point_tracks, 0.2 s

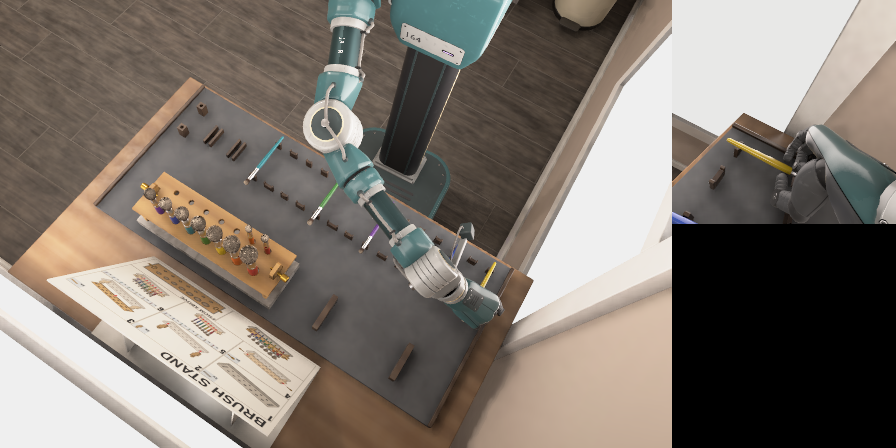R 290 159 1101, 14 19 97, 84 49 -21, 9, tips 17 30 106, 17 64 108, 7 44 74, -10 40 66, -21 39 59. Base. Camera 1083, 6 -38 -92
0: (481.9, 296.5, 0.985)
1: (468.0, 295.8, 1.105)
2: (480.5, 303.1, 1.098)
3: (0.017, 0.030, 0.106)
4: (0.017, 0.064, 0.108)
5: (0.007, 0.044, 0.074)
6: (-0.010, 0.040, 0.066)
7: (-0.021, 0.039, 0.059)
base: (0.000, 0.000, 0.000)

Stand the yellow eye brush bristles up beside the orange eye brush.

0: (481.9, 296.4, 0.985)
1: (467.9, 295.7, 1.105)
2: (480.4, 303.0, 1.099)
6: (-0.010, 0.041, 0.065)
7: (-0.021, 0.039, 0.060)
